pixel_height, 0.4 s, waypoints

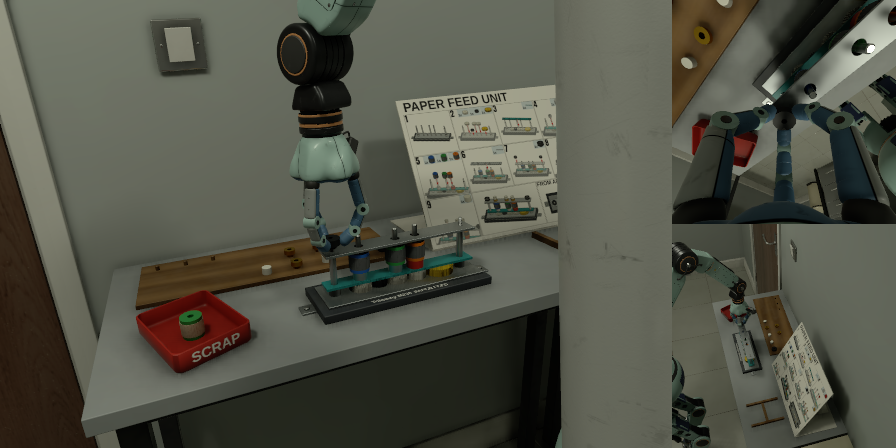R -25 247 636, 1 100 0, 57 -1 -82, 21, tips 0 -18 146, 16 10 146, -16 10 146. Base. Camera 357, -2 34 94, 100 7 0

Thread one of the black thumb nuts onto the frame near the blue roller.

R330238108500500500485t500512495i484490491m515490491 B500500500
